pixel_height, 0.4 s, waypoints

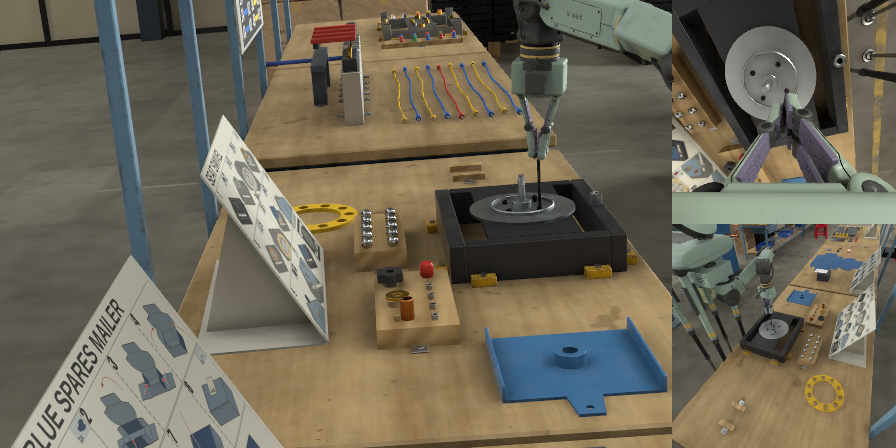R 302 435 1761, -5 100 2, 94 5 -32, 4. Base. Camera 614, -3 29 96, 100 9 0

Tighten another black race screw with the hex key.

R537149175500500500496 B500500500
